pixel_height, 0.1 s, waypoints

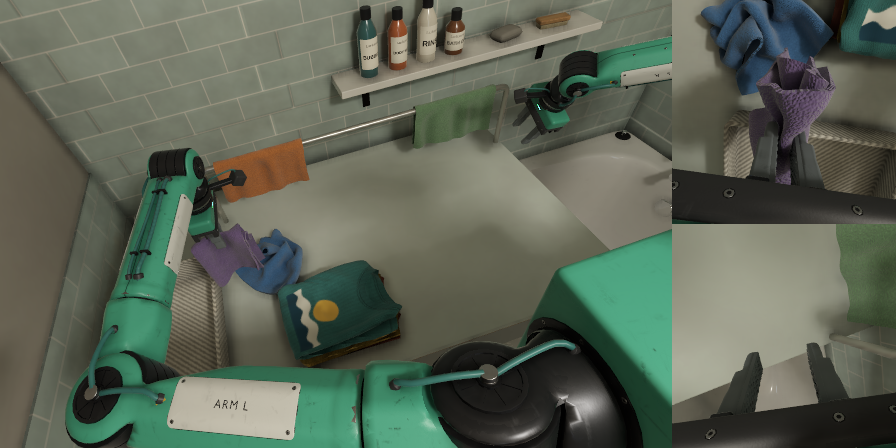R 401 636 836, -21 90 38, -22 -42 88, 43. L -330 605 527, -1 100 7, 23 7 -97, 12. Base. Camera 820, -10 74 67, 99 13 0

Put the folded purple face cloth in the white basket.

R522130184500500500500 L187244215507495503495 B500500500
